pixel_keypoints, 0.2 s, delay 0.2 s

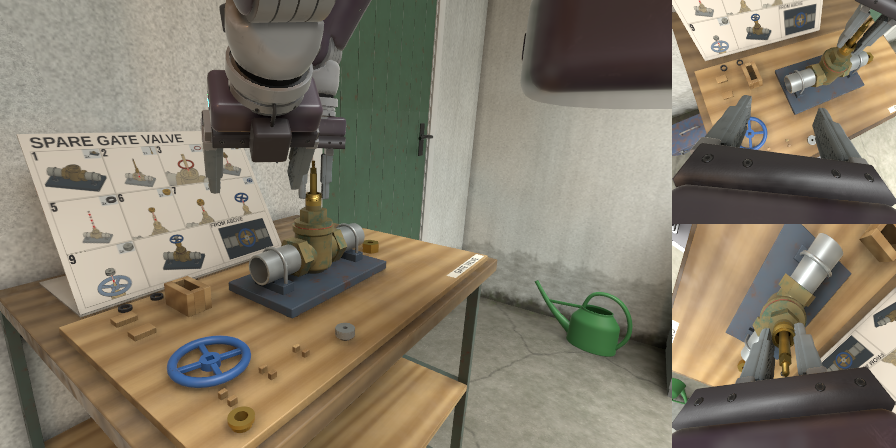R -38 -56 665, -4 97 23, -99 -1 -14, 28. L -90 -54 436, -25 51 83, 94 -8 33, 78. Base. Camera 297, 2 -96 -26

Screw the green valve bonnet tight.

R480341500486452476471447522 L430301500462424500374429500 B500500500
